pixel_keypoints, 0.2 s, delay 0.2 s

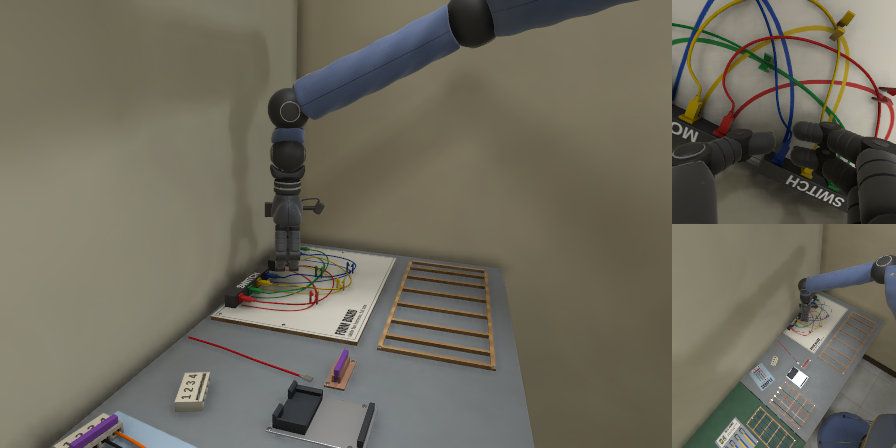R -118 99 1093, -5 96 29, 15 29 -94, 16, tips 0 -20 159, 15 18 160, -15 18 160. Base. Camera 446, 4 -96 -27

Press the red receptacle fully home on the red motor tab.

R459482548459544557461555555t500500500i500500500m500501500 B500500500
